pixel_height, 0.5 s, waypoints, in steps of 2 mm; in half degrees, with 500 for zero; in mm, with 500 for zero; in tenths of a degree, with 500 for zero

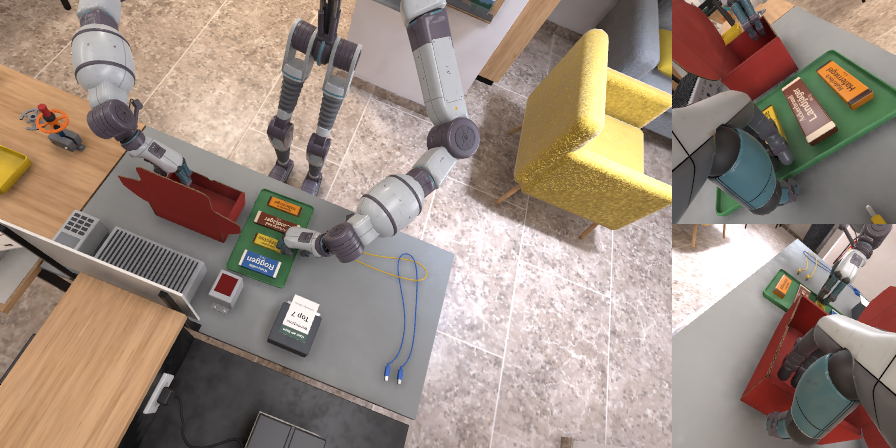R -304 1124 626, -1 100 -4, 94 0 -34, 44, tips 22 26 153, 30 90 154, 6 90 154. L 92 1167 428, -2 100 -2, 95 1 -31, 19, tips 22 -37 153, 30 -77 155, 6 -76 154. Base. Camera 1992, 17 90 41, 98 -18 0

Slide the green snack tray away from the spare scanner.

R171176434500500500484t500508500i500491500m500490500 L296250411500500499486t500494501i500509499m500507500 B500500500
